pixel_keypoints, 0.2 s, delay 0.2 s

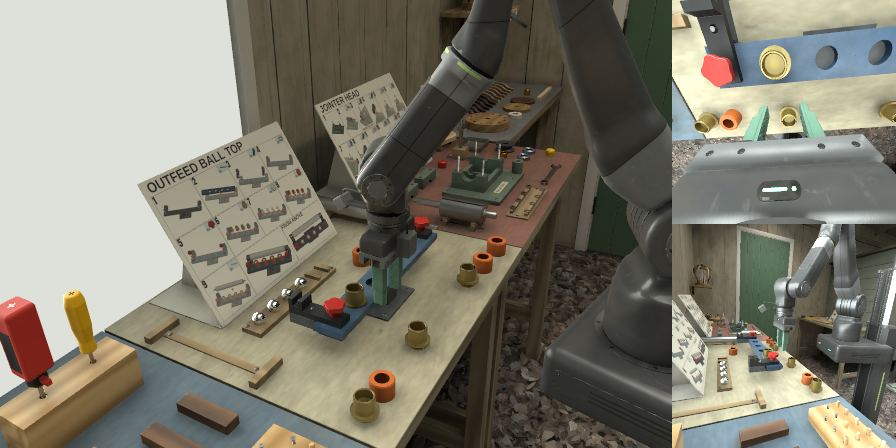R 88 110 969, 4 90 44, 52 -40 76, 44. Base. Camera 633, -4 -90 -44

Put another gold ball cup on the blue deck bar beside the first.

R580538494571646495587617495 B500500500
